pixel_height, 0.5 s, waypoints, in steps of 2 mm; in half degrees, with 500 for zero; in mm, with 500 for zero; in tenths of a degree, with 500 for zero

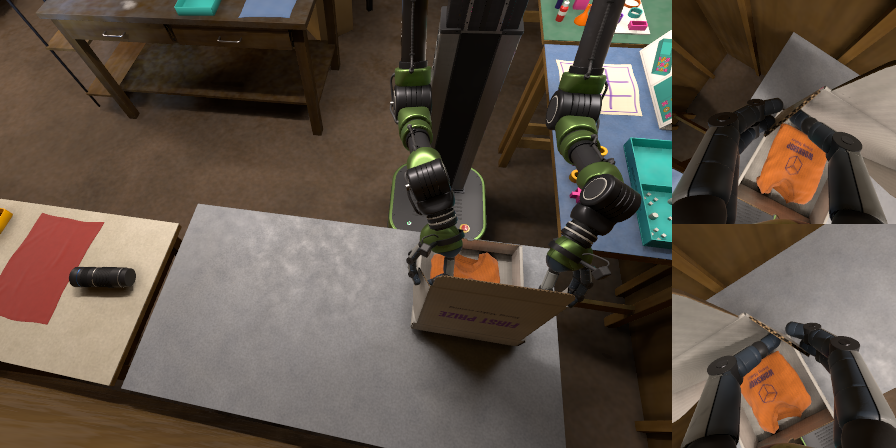R 129 837 295, -28 82 -50, -81 8 58, 13, tips 0 -12 145, 12 10 145, -12 25 147. L 420 837 241, 8 82 -57, -96 -8 -25, 10, tips 0 14 145, 12 -9 145, -12 -17 147. Base. Camera 1943, -8 88 47, 100 9 0

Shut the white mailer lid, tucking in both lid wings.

R424279553499506500487t500507498i500497499m500488497 L561298553500494501490t500492497i500500500m500513495 B500500500
